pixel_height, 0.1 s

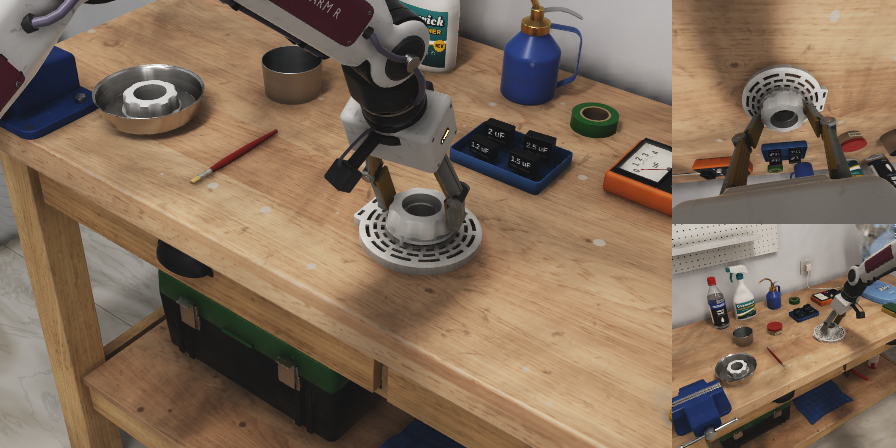R 91 636 894, 21 91 36, -87 0 49, 74. Camera 685, 0 60 80, 100 0 0

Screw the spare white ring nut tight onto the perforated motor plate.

R416212037499526502490
